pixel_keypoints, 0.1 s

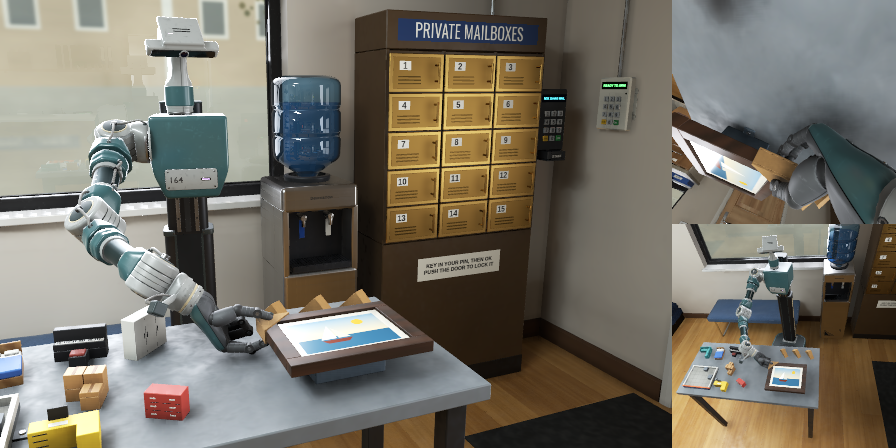R -126 189 1045, 100 -5 9, 2 96 26, 23, tips 15 25 124, 24 62 126, 6 63 125, -10 43 56, -22 42 51. Base. Camera 479, 0 -97 -23

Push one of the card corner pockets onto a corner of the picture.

R364660500430643502431664498t501503499i500498500m500499500r500499501l500500500 B500500500
